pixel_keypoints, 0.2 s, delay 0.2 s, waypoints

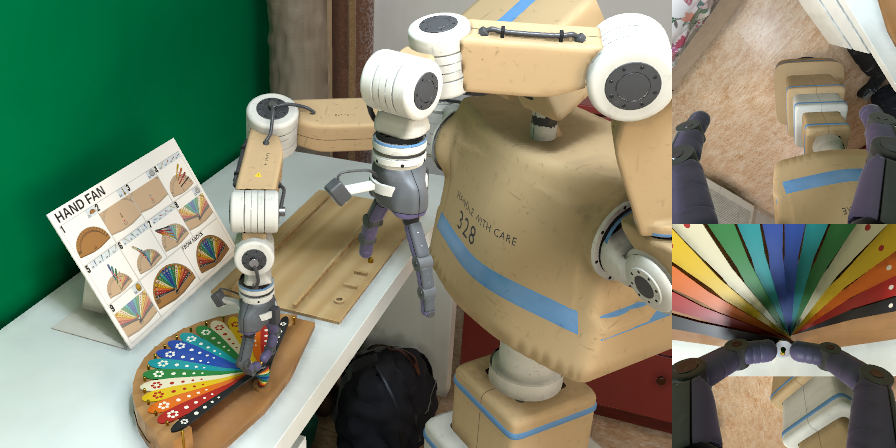R -133 252 1470, 0 89 46, 44 -41 80, 9, tips 0 -14 129, 0 12 130. L 71 60 995, 0 89 46, -44 -41 80, 126, tips 0 75 146, 0 -74 147. Base. Camera 1678, 0 -89 -46

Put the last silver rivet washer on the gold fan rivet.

R421626500420717502427705499t500501500i500498499 L561439500529535500590619500 B500500500
